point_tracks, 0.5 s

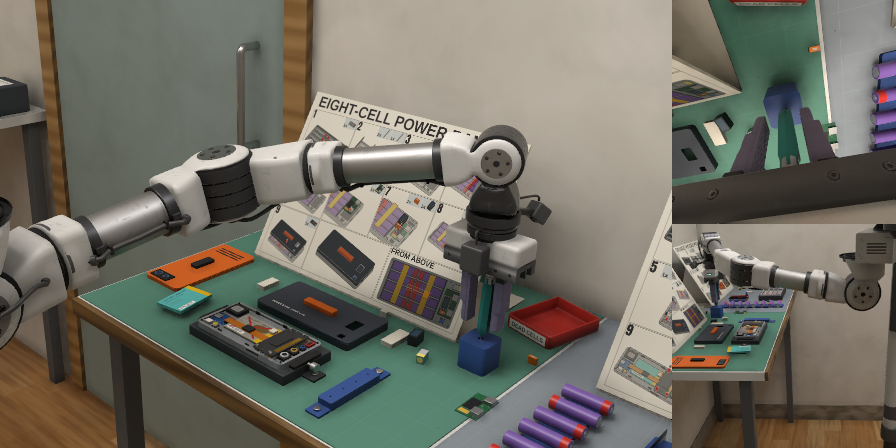R 196 122 1139, -3 93 38, 74 27 -62, 35. Base. Camera 1466, 3 -92 -38
0: (490.4, 231.8, 1.094)
1: (464.6, 307.9, 1.156)
2: (499.4, 321.8, 1.122)
base: (0.000, 0.000, 0.000)

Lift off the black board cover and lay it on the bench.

0: (489.4, 165.8, 1.060)
1: (463.0, 247.9, 1.122)
2: (498.8, 260.4, 1.088)
